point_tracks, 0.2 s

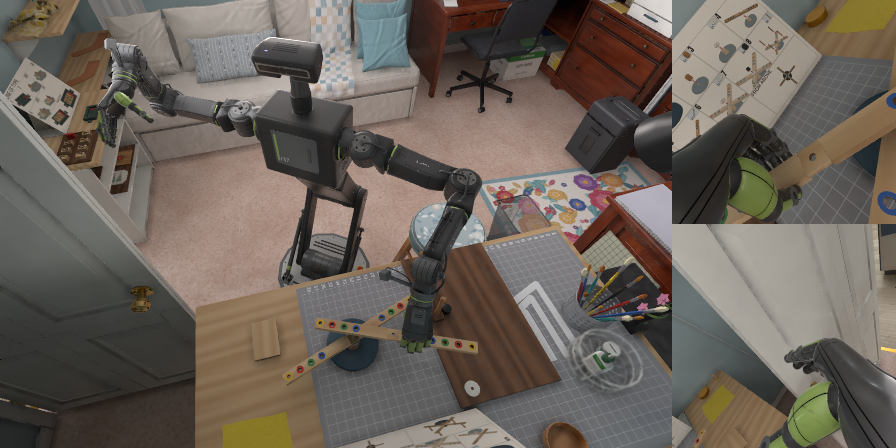R -555 -253 942, 57 82 -3, -81 55 -22, 96, tips 15 -12 123, 21 106 124, 4 106 125, -13 107 122, -28 104 102. L 196 314 977, 3 61 79, 22 -78 59, 24, tips 15 -26 124, 21 -65 126, 4 -65 125, -13 -65 121, -28 -61 109. Base. Camera 1970, -3 -60 -80
0: (103.6, 92.3, 0.946)
1: (148.1, 118.4, 0.955)
2: (107.5, 139.4, 0.929)
3: (0.015, -0.012, 0.123)
4: (0.021, 0.106, 0.124)
5: (0.004, 0.106, 0.125)
6: (-0.013, 0.107, 0.122)
7: (-0.028, 0.104, 0.102)
10: (411.9, 319.2, 0.881)
11: (406.4, 328.5, 0.990)
12: (404.9, 343.8, 0.964)
13: (0.015, -0.026, 0.124)
14: (0.021, -0.065, 0.126)
15: (0.004, -0.065, 0.125)
16: (-0.013, -0.065, 0.121)
17: (-0.028, -0.061, 0.109)
base: (0.000, 0.000, 0.000)

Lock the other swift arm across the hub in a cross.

0: (103.6, 92.3, 0.946)
1: (148.1, 118.4, 0.955)
2: (107.4, 139.4, 0.929)
10: (399.4, 321.4, 0.879)
11: (395.8, 333.2, 0.983)
12: (392.9, 342.9, 0.966)
13: (0.015, -0.059, 0.111)
14: (0.020, -0.046, 0.119)
15: (0.005, -0.055, 0.121)
16: (-0.012, -0.060, 0.120)
